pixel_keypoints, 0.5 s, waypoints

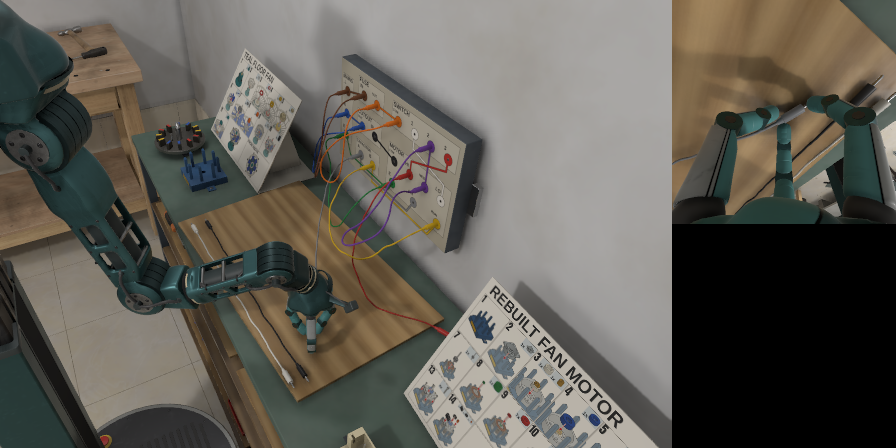R -53 229 1124, -1 79 62, -83 33 -44, 31, tips 0 -16 152, 34 20 153, -14 8 153. Base. Camera 1766, 2 -77 -63

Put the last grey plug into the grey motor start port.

R473599501479654497468663506t500509500i502501498m513492498 B500500500
